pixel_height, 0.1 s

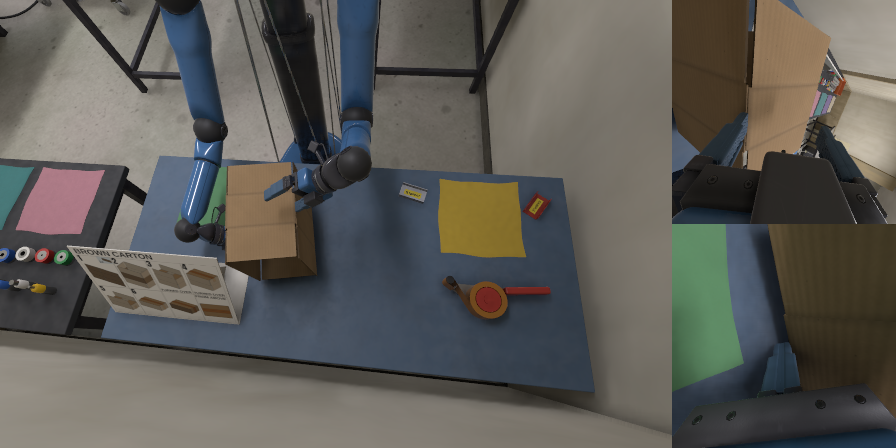R -334 1049 332, 74 67 5, 66 -75 5, 0. L -177 755 343, -81 58 -11, -58 -81 -4, 94. Base. Camera 1067, -6 94 34, 100 6 0

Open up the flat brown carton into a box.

R256239019501500497501 L281200312500500501501 B500500500
